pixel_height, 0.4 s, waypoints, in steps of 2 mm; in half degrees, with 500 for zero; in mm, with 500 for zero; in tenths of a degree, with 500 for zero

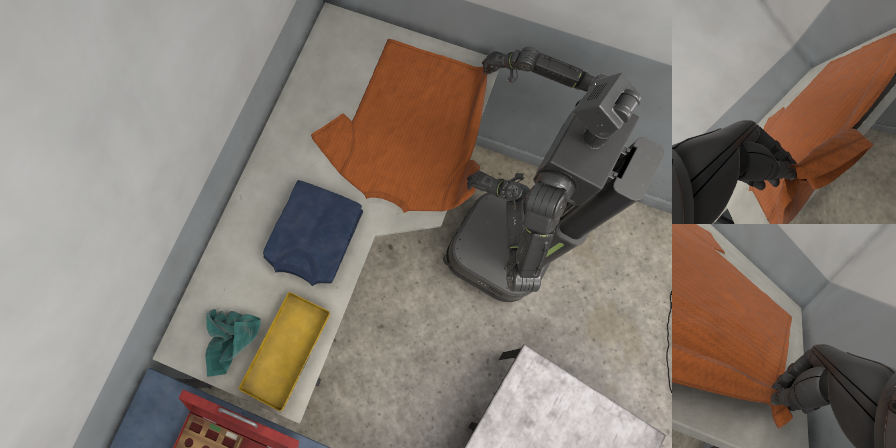R 554 1966 1213, -11 99 7, -84 -13 52, 0, tips 13 34 106, 18 45 106, 3 46 106, -11 38 102, -23 40 92. L 457 1927 726, -25 95 17, 79 31 -53, 0, tips 12 -36 105, 19 -43 106, 4 -43 106, -10 -39 103, -24 -40 91. Base. Camera 2825, -3 96 28, 100 3 0

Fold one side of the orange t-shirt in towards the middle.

R482066439497500496500t507543471i497476486m501486492r500500499l500500500 L463173468502500502500t507456472i496527485m500514492r500500500l500500500 B500500500
